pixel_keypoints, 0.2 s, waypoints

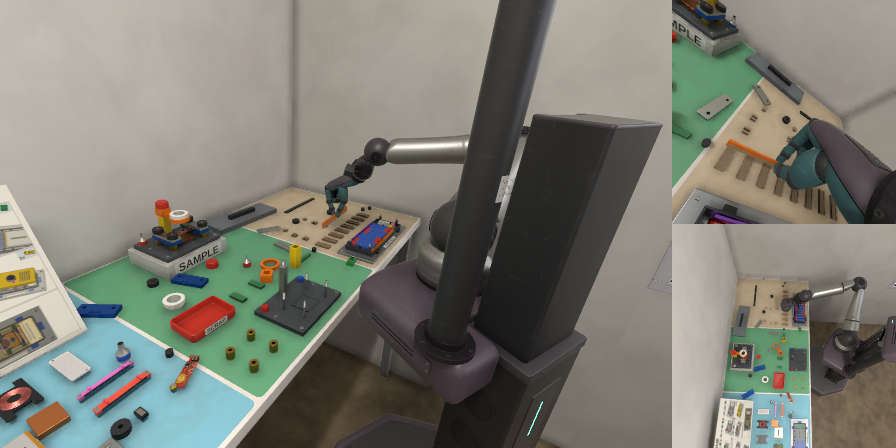R -2 -37 1066, -7 91 41, -83 -28 48, 0, tips 15 39 124, 17 52 125, 6 44 64, -10 40 58, -21 40 52. Base. Camera 487, 6 -91 -41

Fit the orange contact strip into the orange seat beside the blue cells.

R522429488524487485516484489t501507498i501492497m500501498r500500500l500500500 B500500500
